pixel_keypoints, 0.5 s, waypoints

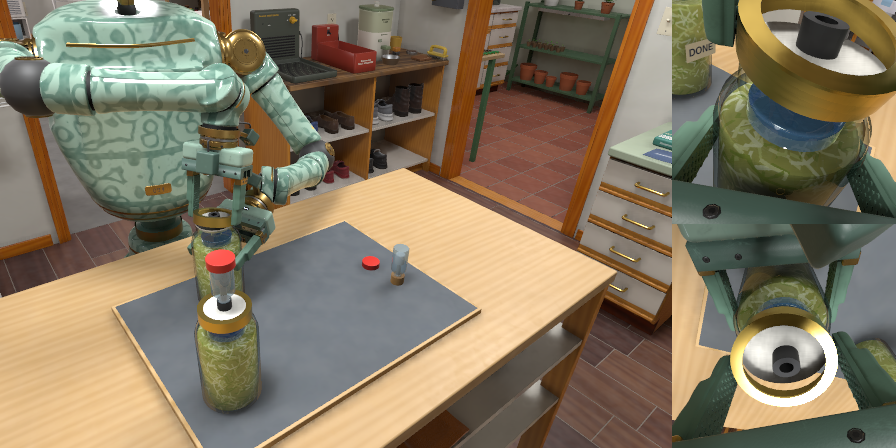R -214 -19 871, -12 95 28, 96 19 -23, 73. L -221 57 904, -43 66 -62, -90 -26 36, 89. Base. Camera 1482, 4 -86 -51

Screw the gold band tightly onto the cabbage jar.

R374390470357481495399494497 L415481500358532498402554502 B500500500
